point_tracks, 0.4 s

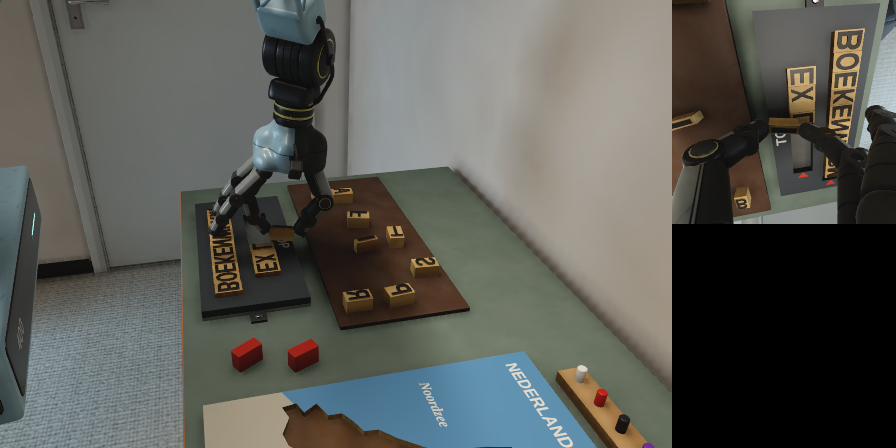R -87 -2 952, -13 86 49, -99 -7 -15, 36, tips 0 -31 175, 30 105 171, 0 29 177, -30 106 170. Camera 536, 1 -87 -50
0: (288.4, 154.3, 0.894)
1: (298.8, 222.8, 0.956)
2: (264.4, 220.5, 0.948)
3: (0.000, -0.031, 0.175)
4: (0.030, 0.105, 0.171)
5: (0.000, 0.029, 0.177)
6: (-0.030, 0.106, 0.170)

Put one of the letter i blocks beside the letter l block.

0: (265.3, 153.8, 0.916)
1: (271.5, 220.3, 0.978)
2: (246.5, 220.1, 0.966)
3: (0.000, -0.028, 0.174)
4: (0.030, 0.106, 0.170)
5: (0.000, 0.024, 0.176)
6: (-0.030, 0.105, 0.171)
